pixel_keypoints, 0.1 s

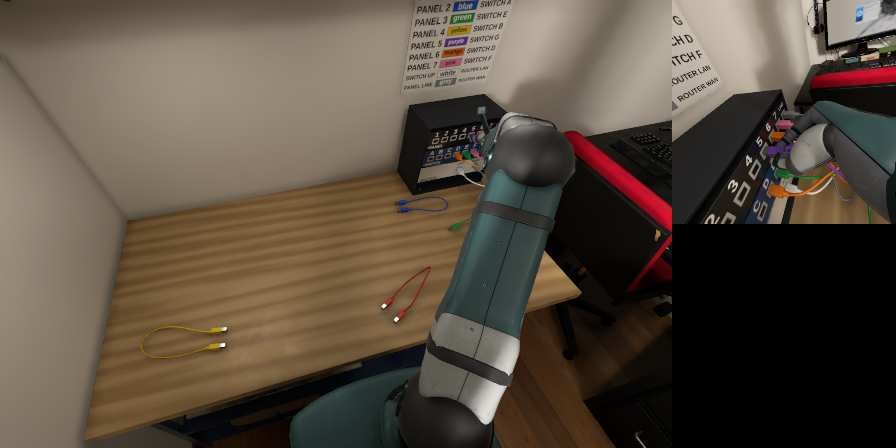R 420 -254 940, -28 -21 94, 95 -17 24, 2, tips 14 35 125, 16 58 126, 7 45 63. Base. Head -15 49. Camera 1562, 0 -66 -75

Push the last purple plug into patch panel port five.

R669367501636370502639370500t502514496i503485494m500500500 B500500500
